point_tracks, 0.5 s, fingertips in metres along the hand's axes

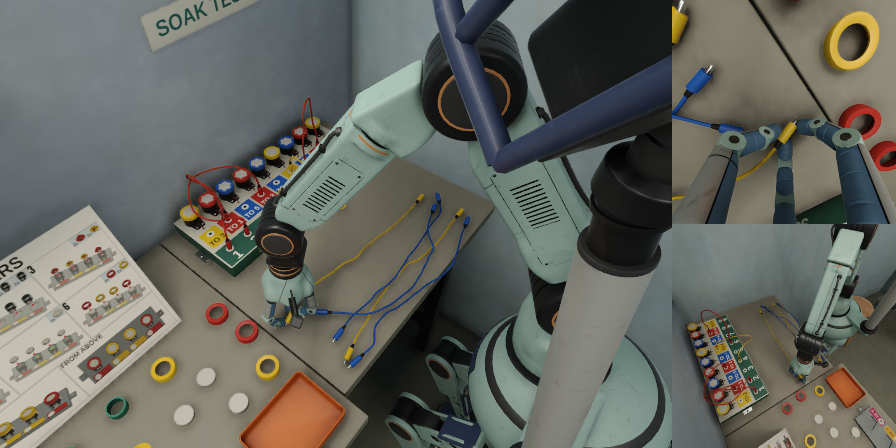R -88 174 862, -2 68 73, -96 -22 17, 15, tips 0 -12 147, 21 13 147, -8 6 146. Base. Camera 781, -3 -65 -76
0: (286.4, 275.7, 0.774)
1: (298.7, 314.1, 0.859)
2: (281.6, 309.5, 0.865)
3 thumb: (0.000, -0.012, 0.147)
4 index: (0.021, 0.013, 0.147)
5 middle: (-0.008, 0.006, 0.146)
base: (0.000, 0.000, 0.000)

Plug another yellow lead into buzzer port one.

0: (304.5, 264.4, 0.797)
1: (296.1, 312.6, 0.860)
2: (286.1, 308.8, 0.862)
3 thumb: (0.000, -0.007, 0.145)
4 index: (0.021, 0.012, 0.147)
5 middle: (-0.005, 0.001, 0.143)
